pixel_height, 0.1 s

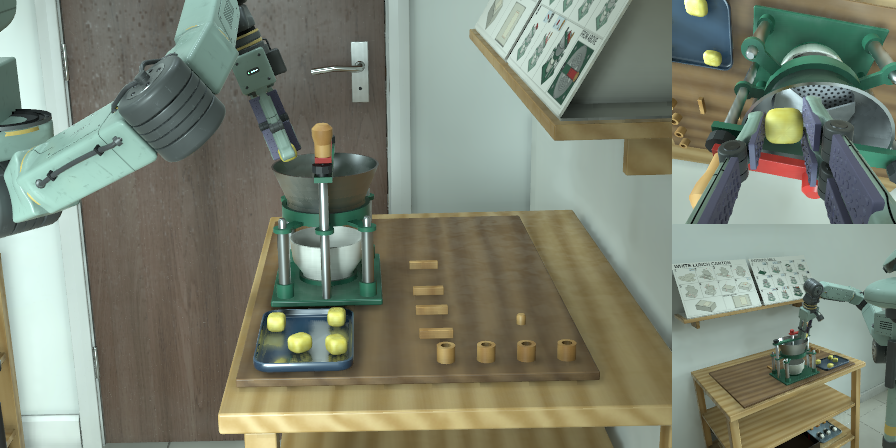R -88 345 1557, 35 94 -4, -12 9 99, 29. Base. Camera 589, -1 29 96, 100 3 0

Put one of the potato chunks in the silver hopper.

R289150233498480498499 B500500500
